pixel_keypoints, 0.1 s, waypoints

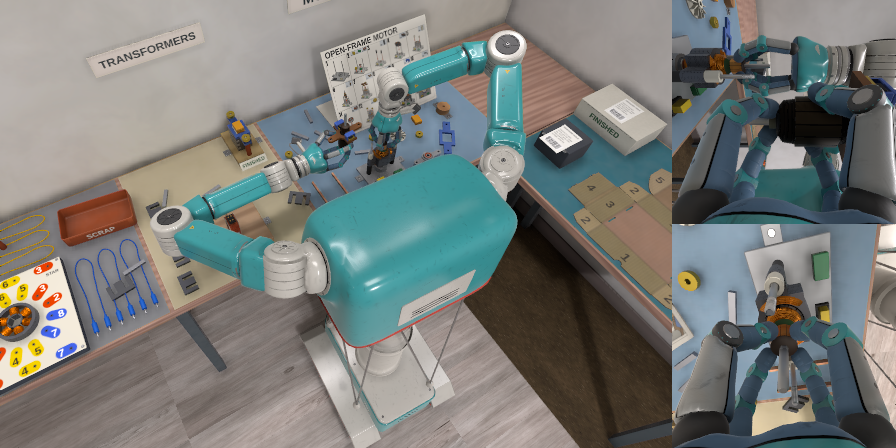R 144 -244 1351, -1 54 84, -43 76 -49, 21, tips 0 -16 123, 16 0 123, 0 18 123, -19 0 123. L 24 -215 1255, 85 -43 30, -35 -89 -27, 35, tips 0 34 122, 14 0 122, 0 -14 122, -33 0 121. Base. Camera 1128, 1 -54 -84

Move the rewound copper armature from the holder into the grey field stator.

R552326489550363492544380489t500497500i502500500m500502500r498500500 L470408498505373500510393497t500483494i472493479m503520488r525492490 B499500501
